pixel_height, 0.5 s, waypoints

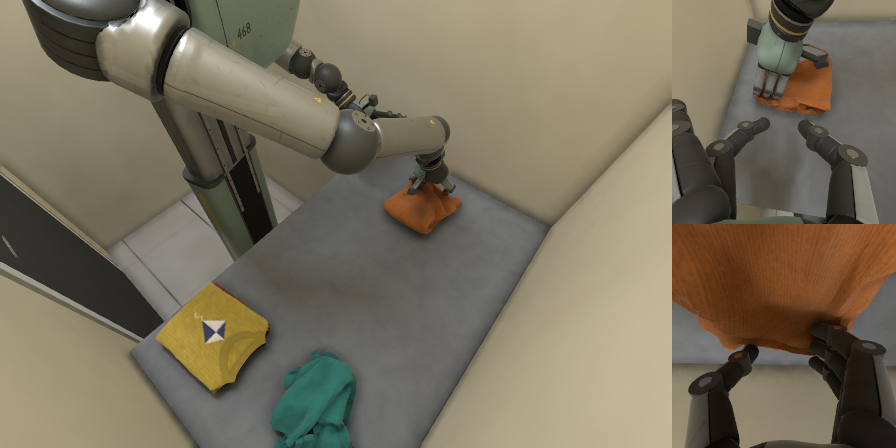R 289 745 657, 32 91 24, -74 9 67, 59, tips 0 -39 145, 23 38 146, 0 38 147, -23 37 147. L 122 631 714, 66 64 -41, -61 13 -78, 32, tips 0 26 145, 23 -102 129, 0 -24 146, -23 -103 129. Base. Camera 785, -1 82 57, 100 2 0

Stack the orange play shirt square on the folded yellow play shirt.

R435177080499503502501t500500500i500500500m500500500r500500500 L381144154500500500501t500501500i500500500m500500500r500500500 B500500500
